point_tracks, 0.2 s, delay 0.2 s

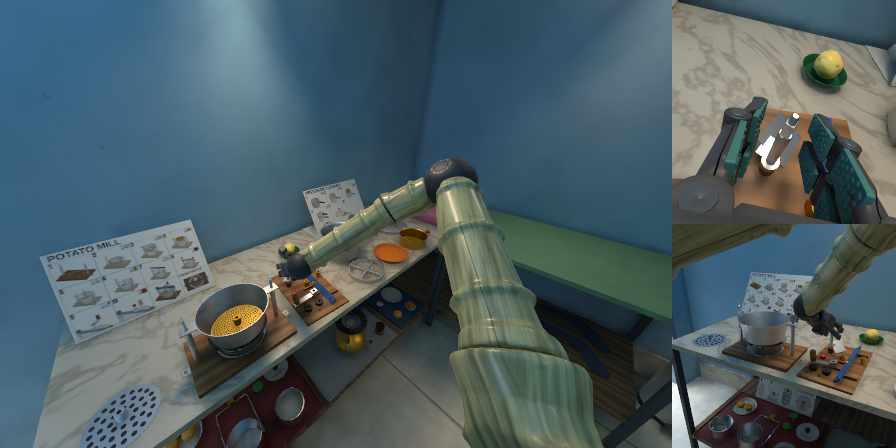R -202 180 919, -38 20 90, 88 -22 42, 44. Camera 673, 0 -90 -45
0: (291.9, 265.8, 0.811)
1: (278.2, 269.2, 0.906)
2: (293.3, 264.4, 0.933)

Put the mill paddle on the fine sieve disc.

0: (291.8, 269.5, 0.824)
1: (278.3, 272.4, 0.919)
2: (293.1, 267.7, 0.946)
